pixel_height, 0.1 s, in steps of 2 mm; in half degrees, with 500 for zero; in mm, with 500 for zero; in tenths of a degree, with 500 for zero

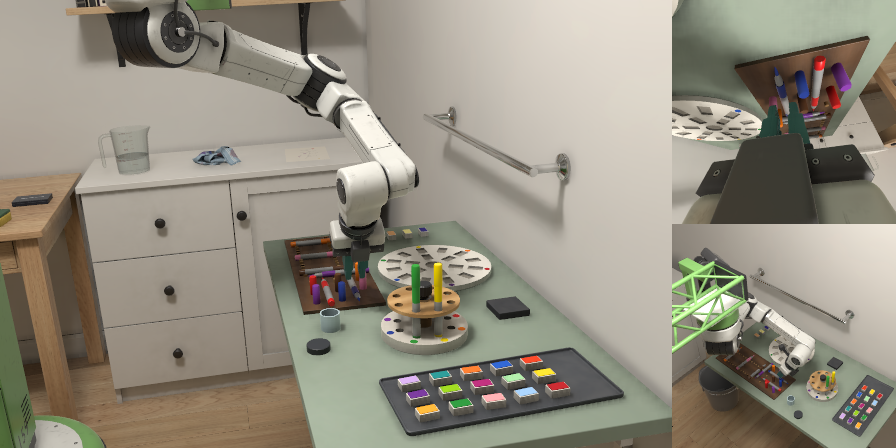R 11 512 1247, -7 88 48, -99 0 -15, 16. Base. Camera 1334, -2 32 95, 100 5 0

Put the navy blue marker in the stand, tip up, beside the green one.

R354271409
